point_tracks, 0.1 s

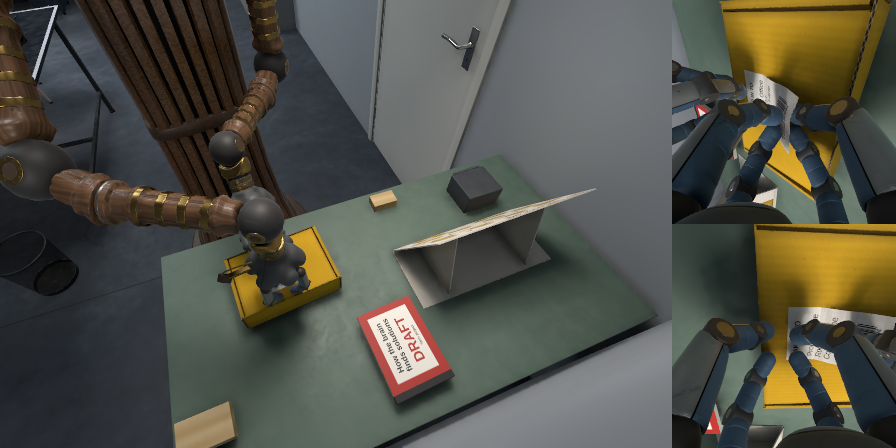R -132 152 817, 1 56 83, 32 -79 53, 31, tips 0 -28 182, 22 0 179, 0 22 179, -27 -1 181. L -178 74 870, 29 90 31, -87 12 47, 15, tips 0 19 178, 16 0 176, 1 -16 178, -17 0 177. Base. Camera 849, -2 -58 -81
0: (274.7, 261.5, 0.718)
1: (278.3, 292.7, 0.804)
2: (286.4, 274.8, 0.831)
3: (0.000, -0.028, 0.182)
4: (0.022, 0.000, 0.179)
5: (0.000, 0.022, 0.179)
6: (-0.027, -0.001, 0.181)
10: (251.3, 209.6, 0.833)
11: (263.0, 251.4, 0.879)
12: (273.3, 250.3, 0.862)
13: (0.000, 0.019, 0.178)
14: (0.016, 0.000, 0.176)
15: (0.001, -0.016, 0.178)
16: (-0.017, 0.000, 0.177)
base: (0.000, 0.000, 0.000)

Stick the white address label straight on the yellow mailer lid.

0: (273.7, 258.9, 0.710)
1: (277.7, 289.9, 0.797)
2: (285.3, 273.2, 0.822)
3: (0.000, -0.023, 0.179)
5: (-0.001, 0.022, 0.179)
6: (-0.022, 0.000, 0.179)
10: (249.4, 205.6, 0.833)
11: (261.2, 247.6, 0.878)
12: (271.3, 246.5, 0.862)
13: (0.000, 0.018, 0.178)
14: (0.015, 0.001, 0.176)
16: (-0.016, 0.000, 0.177)
